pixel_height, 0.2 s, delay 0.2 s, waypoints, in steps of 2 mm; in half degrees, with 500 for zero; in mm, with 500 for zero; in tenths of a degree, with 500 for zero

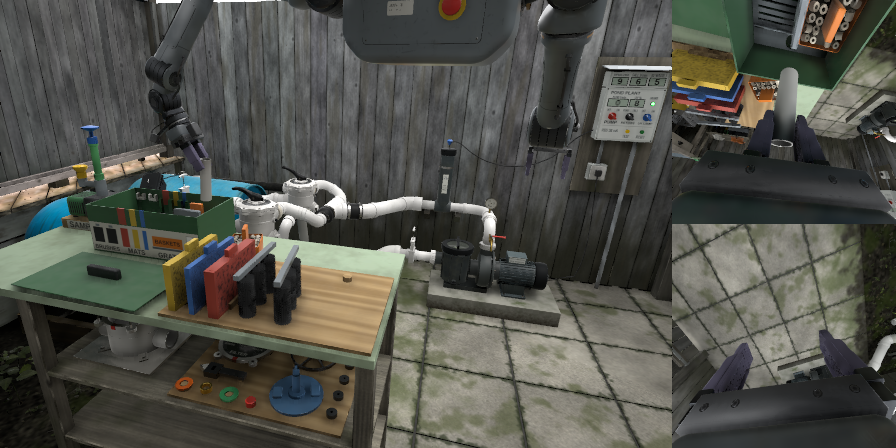R 694 293 1318, 0 100 0, -90 0 43, 94. L -386 259 1184, 48 87 -13, 26 0 97, 30. Base. Camera 1373, 1 35 94, 100 -2 0

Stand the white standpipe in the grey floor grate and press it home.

R544172540 L203174542500499500492 B500501500
